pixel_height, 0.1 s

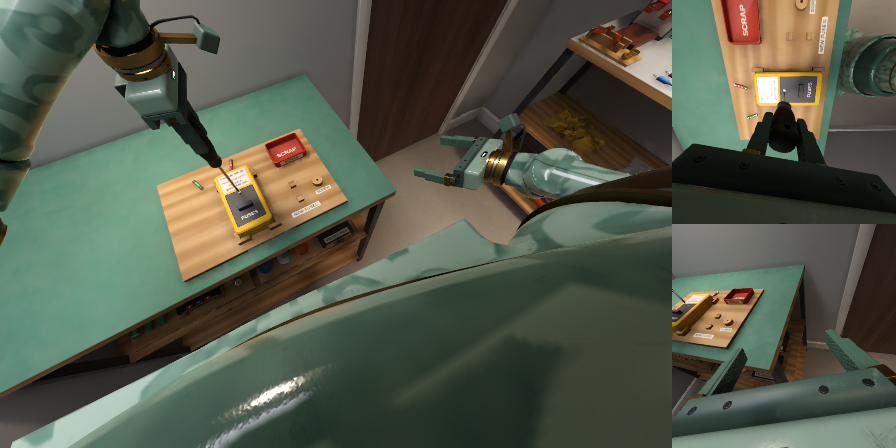R 229 418 362, -68 44 59, 65 -2 76, 110. L -243 300 300, 0 100 0, 27 0 -96, 32. Camera 536, 0 91 41, 100 0 0

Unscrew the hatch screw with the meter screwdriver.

R432155118500500500500 L199139230500500499491
